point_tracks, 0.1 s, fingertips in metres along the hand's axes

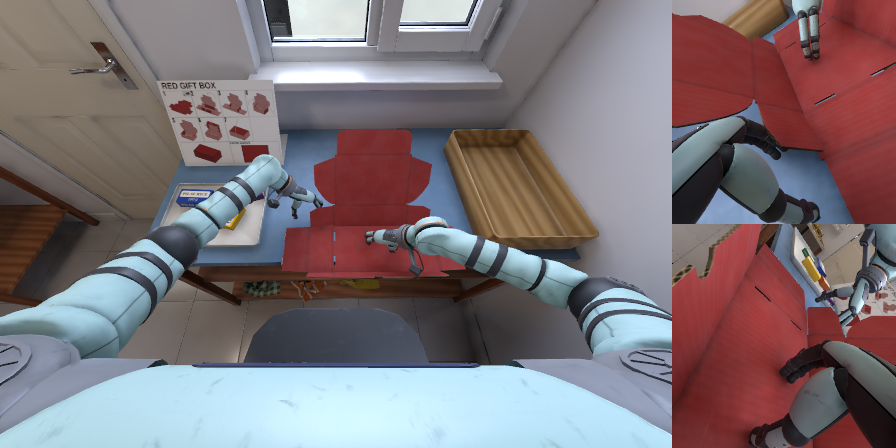R 137 68 693, 5 37 93, -91 -36 20, 59, tips 12 3 104, 17 74 105, 4 76 105. L -96 -31 737, -5 67 74, -96 18 -23, 60, tips 13 -3 104, 18 -76 105, 4 -76 105. Base. Head 0 56. Camera 1409, 0 -50 -87
0: (385.3, 232.3, 0.582)
1: (391.6, 250.0, 0.685)
2: (367.2, 240.2, 0.701)
3 thumb: (0.012, 0.003, 0.104)
4 index: (0.017, 0.074, 0.105)
5 middle: (0.004, 0.076, 0.105)
10: (304.0, 184.2, 0.649)
11: (293.8, 215.6, 0.728)
12: (317.8, 211.4, 0.746)
13 thumb: (0.013, -0.003, 0.104)
14 index: (0.018, -0.076, 0.105)
15 middle: (0.004, -0.076, 0.105)
base: (0.000, 0.000, 0.000)
head: (0.001, 0.977)

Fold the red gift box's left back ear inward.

0: (384.9, 234.1, 0.591)
1: (391.8, 251.5, 0.694)
2: (367.3, 241.6, 0.710)
3 thumb: (0.014, 0.003, 0.105)
4 index: (0.019, 0.077, 0.106)
5 middle: (0.004, 0.075, 0.105)
10: (305.6, 196.9, 0.622)
11: (294.9, 227.1, 0.704)
12: (319.7, 222.2, 0.722)
15 middle: (0.004, -0.076, 0.104)
